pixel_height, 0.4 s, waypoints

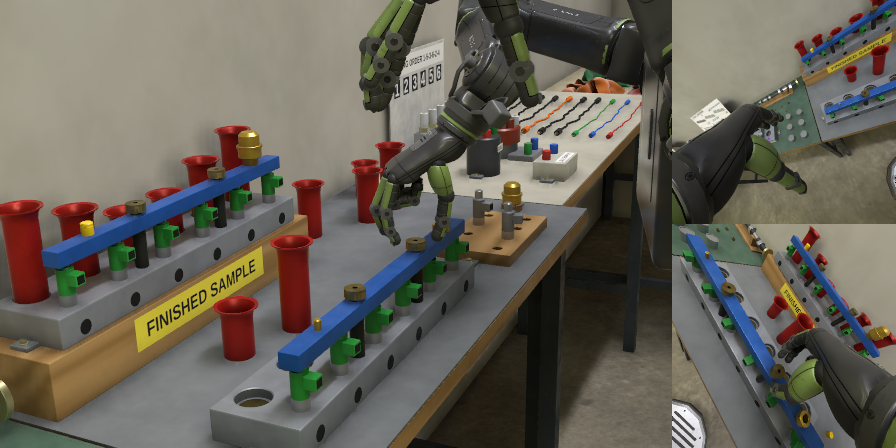R 89 381 1139, -1 100 -1, -100 -1 -5, 41, tips 15 19 125, 24 75 126, 6 75 126, -10 41 65, -21 40 58. L 88 124 716, 0 100 0, 97 0 -24, 96, tips 15 12 123, 21 -106 124, 4 -106 125, -13 -107 122, -28 -104 102. Base. Camera 519, -1 30 95, 100 4 0

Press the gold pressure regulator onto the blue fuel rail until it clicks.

R417196166499495500506t500497500i500502500m500503500r500500501l500499501 L453091395500500500500 B500500500
